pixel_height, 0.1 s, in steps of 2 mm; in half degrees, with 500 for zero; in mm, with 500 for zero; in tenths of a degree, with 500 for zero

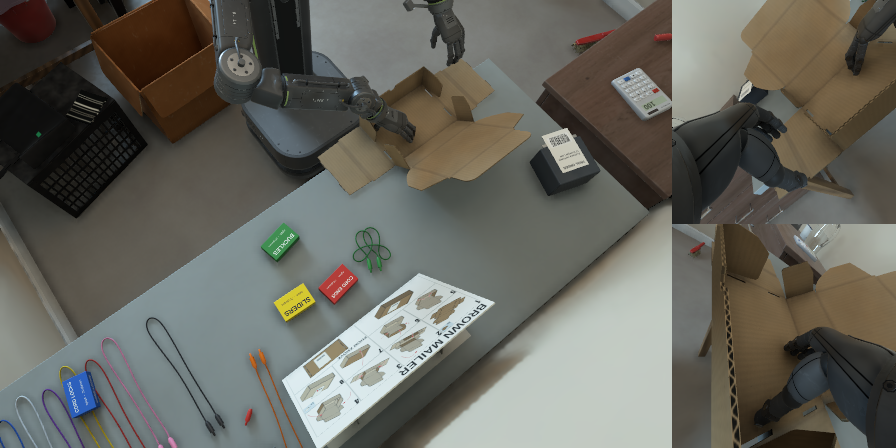R 171 1147 680, 3 100 -1, 100 -3 -7, 81, tips 13 -10 103, 17 88 105, 3 90 105, -10 90 102, -24 87 86. L 303 1060 874, 4 100 -6, -56 7 83, 59, tips 12 -3 104, 17 -75 106, 3 -75 105, -10 -76 102, -23 -76 91. Base. Camera 1939, 1 94 33, 100 -1 0

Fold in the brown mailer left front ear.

R391132393500500501500t500502500i500501500m500499501r500500500 L443055442502522501508t500503500i500497500m500497500r500497500l500497499
